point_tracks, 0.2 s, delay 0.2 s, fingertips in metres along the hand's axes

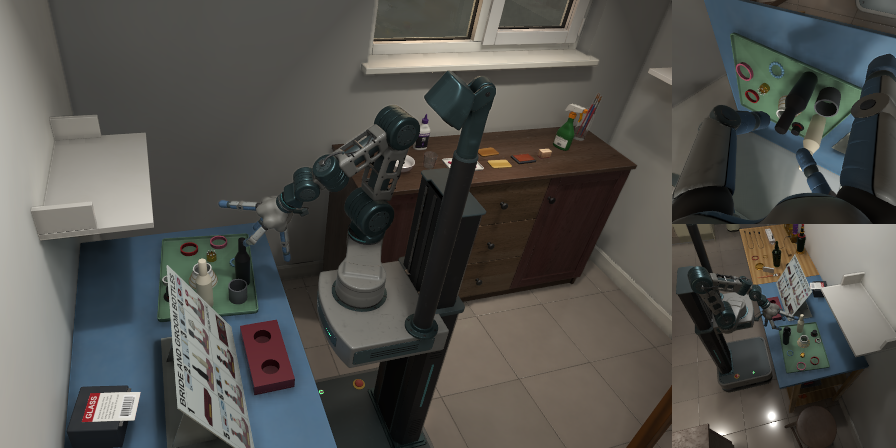R -245 30 1603, -64 52 57, -25 57 -79, 56, tips 0 -38 157, 124 0 138, 0 38 157, -124 0 138. Base. Camera 1211, 8 -80 -60
0: (275.2, 211.5, 1.534)
1: (256.4, 225.7, 1.633)
2: (246.9, 240.8, 1.573)
3 thumb: (0.000, -0.038, 0.157)
4 index: (0.124, 0.000, 0.138)
5 middle: (0.000, 0.038, 0.157)
6 ring: (-0.124, 0.000, 0.138)
base: (0.000, 0.000, 0.000)

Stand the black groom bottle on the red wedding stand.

0: (272.5, 214.0, 1.541)
1: (253.4, 228.9, 1.636)
2: (245.0, 242.1, 1.583)
3 thumb: (0.000, -0.033, 0.157)
4 index: (0.124, 0.000, 0.139)
5 middle: (0.000, 0.033, 0.157)
